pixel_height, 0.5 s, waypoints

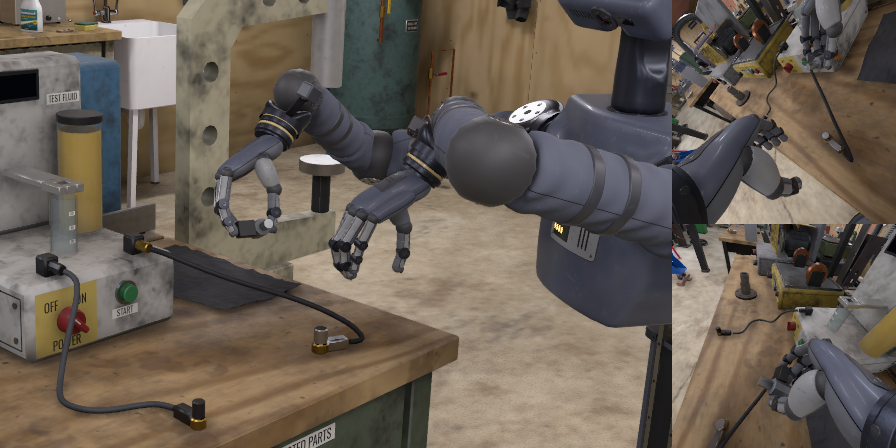R -99 458 1540, 19 90 -39, -93 4 -36, 31, tips 15 18 125, 21 76 126, 4 53 125, -13 58 122, -28 60 109. L 71 473 1435, 0 100 0, 96 0 29, 59, tips 15 -10 124, 21 -83 126, 4 -84 125, -12 -84 122, -28 -87 109. Camera 623, 1 28 96, 100 -5 0

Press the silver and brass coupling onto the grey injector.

R293255101477508485486t500513498i499492499m500496498r500500500 L325277112500500500501t500500500i500500500m500500500r500500500l500500500
